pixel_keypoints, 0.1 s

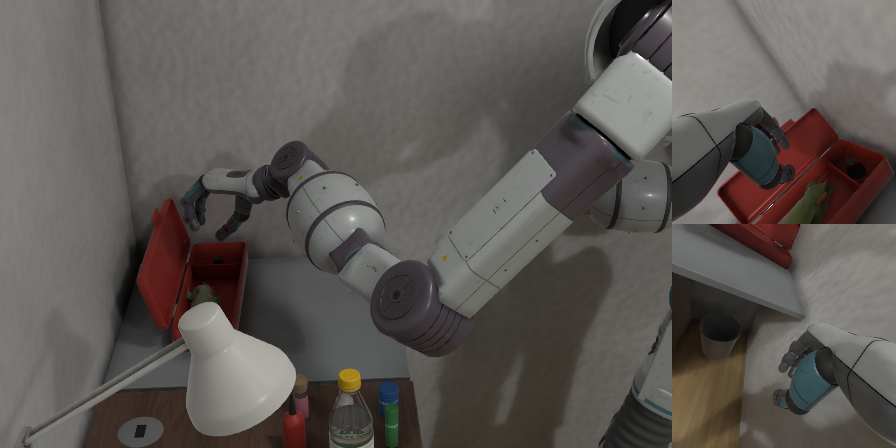R 310 118 2025, 4 88 47, -91 -17 39, 32, tips 21 32 153, 30 84 155, 6 84 154. L -241 3 1867, -39 75 54, 86 50 -8, 28, tips 22 -34 153, 30 -83 155, 6 -82 154. Base. Camera 1043, -4 -88 -47

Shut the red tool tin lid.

R648508500659587500633579501t500499500i500501500m500500500 L401432482382509483364489480t500500500i500500500m500500500 B500500500
